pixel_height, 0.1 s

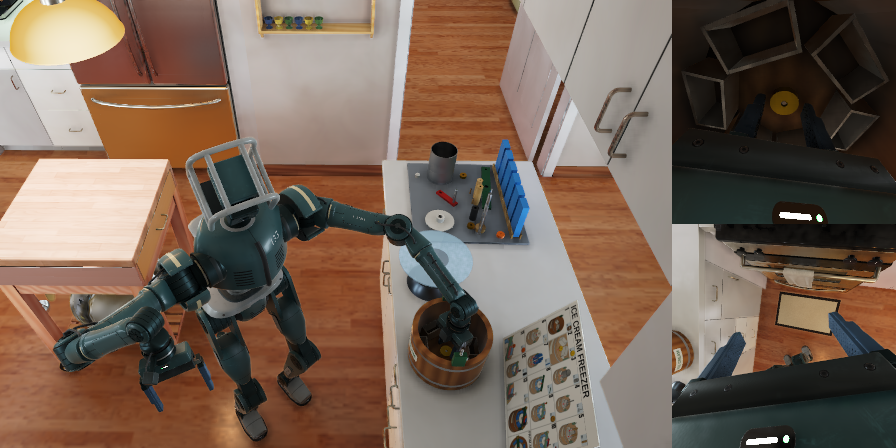R -351 1135 526, 27 91 -32, -92 15 -36, 110. L 348 1463 832, -8 100 -5, 50 -1 -87, 48. Base. Camera 1507, 0 73 68, 100 0 0

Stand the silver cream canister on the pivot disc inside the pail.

R184393372 L449338089500510499500 B500500500
